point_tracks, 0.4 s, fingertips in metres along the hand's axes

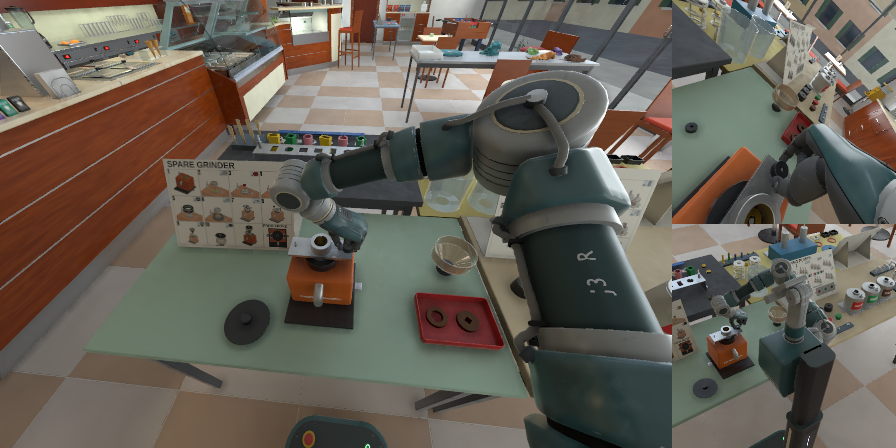R 29 52 554, 0 70 72, 100 -5 4, 10, tips 14 30 124, 16 64 125, 6 45 63, -10 43 56, -22 42 51. Base. Head 6 46. Camera 636, 0 -69 -72
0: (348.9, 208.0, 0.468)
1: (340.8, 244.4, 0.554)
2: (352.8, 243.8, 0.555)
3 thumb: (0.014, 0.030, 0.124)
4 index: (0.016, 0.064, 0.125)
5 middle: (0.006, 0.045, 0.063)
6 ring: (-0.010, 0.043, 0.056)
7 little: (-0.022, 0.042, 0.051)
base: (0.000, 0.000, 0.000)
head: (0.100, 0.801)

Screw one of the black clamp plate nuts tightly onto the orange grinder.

0: (349.2, 207.5, 0.468)
1: (341.2, 246.1, 0.549)
2: (353.0, 241.4, 0.559)
3 thumb: (0.015, 0.026, 0.124)
4 index: (0.016, 0.067, 0.125)
7 little: (-0.022, 0.042, 0.050)
